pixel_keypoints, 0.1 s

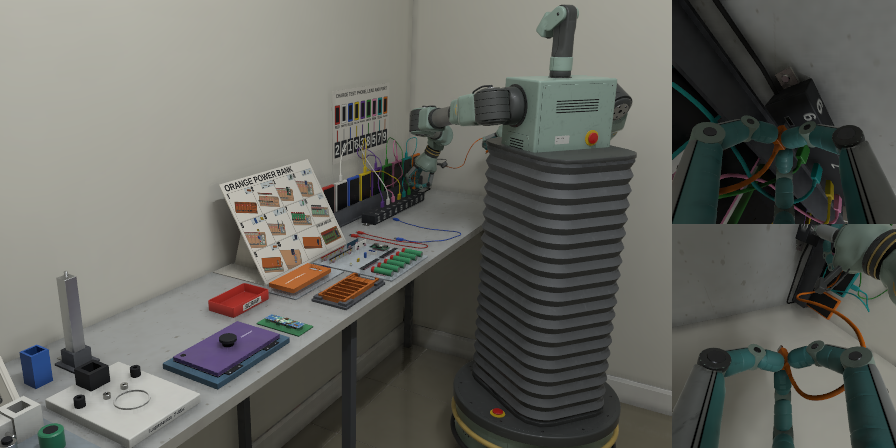R 593 -289 2540, -50 41 76, -39 -89 23, 7, tips 0 -9 132, 12 6 133, -11 5 133. L 317 -151 2621, -36 81 47, 76 54 -35, 9, tips 0 6 132, 14 -7 133, -14 -8 133. Base. Camera 679, 0 -96 -29

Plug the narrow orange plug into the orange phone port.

R672364500651391500650386499t500515488i477488477m524487478 L590407500579446501575443500t500484486i475514478m525514477 B500500500
